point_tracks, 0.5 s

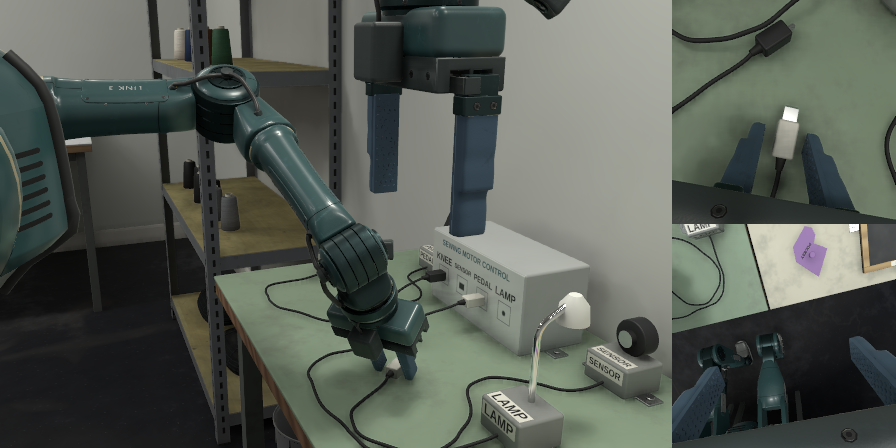R 58 -21 445, 0 96 28, 36 26 -90, 110. L 76 184 843, 27 70 66, 85 14 -51, 34. Base. Camera 430, 0 -96 -28
0: (426.3, 9.9, 0.411)
1: (380.0, 174.3, 0.503)
2: (471.2, 216.7, 0.387)
10: (371.5, 306.8, 0.764)
11: (412.0, 368.9, 0.829)
12: (375.1, 358.4, 0.856)
base: (0.000, 0.000, 0.000)

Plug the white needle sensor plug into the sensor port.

0: (426.4, 10.0, 0.411)
1: (380.1, 174.4, 0.503)
2: (471.2, 216.8, 0.387)
10: (371.4, 306.7, 0.764)
11: (400.1, 365.4, 0.838)
12: (386.4, 361.5, 0.848)
